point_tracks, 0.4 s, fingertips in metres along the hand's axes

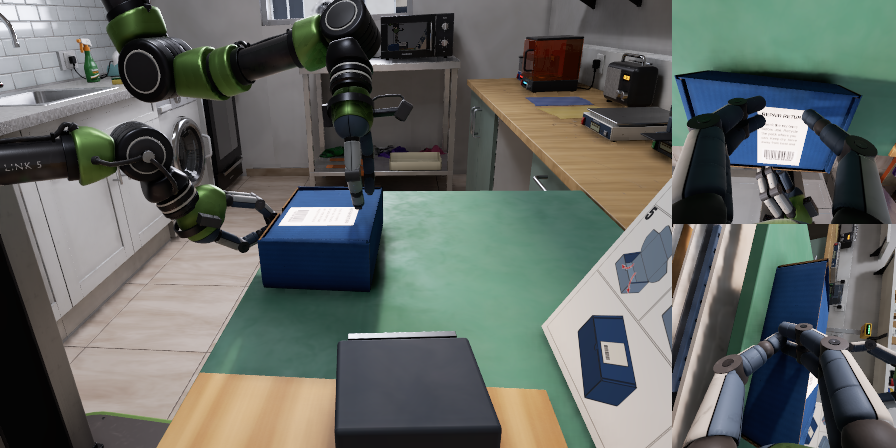R -110 3 799, 80 16 58, 31 -94 -17, 0, tips 0 -6 144, 12 3 146, -12 2 146. L 36 -49 730, 11 92 37, -15 39 -91, 40, tips 0 29 146, 12 -28 146, -12 -28 146. Base. Camera 351, -5 -92 -38
0: (198.7, 212.0, 0.729)
1: (266.9, 230.2, 0.801)
2: (270.3, 218.9, 0.798)
3 thumb: (0.000, -0.006, 0.144)
4 index: (0.012, 0.003, 0.146)
5 middle: (-0.012, 0.002, 0.146)
10: (351.2, 109.9, 0.685)
11: (356.8, 196.9, 0.702)
12: (360.9, 184.0, 0.757)
13 thumb: (0.000, 0.029, 0.146)
14 index: (0.012, -0.028, 0.146)
15 middle: (-0.012, -0.028, 0.146)
base: (0.000, 0.000, 0.000)

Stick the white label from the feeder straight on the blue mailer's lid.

0: (208.9, 212.5, 0.727)
1: (276.5, 230.9, 0.798)
2: (280.0, 219.5, 0.795)
5 middle: (-0.012, 0.003, 0.146)
10: (351.9, 110.9, 0.682)
11: (357.7, 198.3, 0.699)
12: (361.9, 185.4, 0.754)
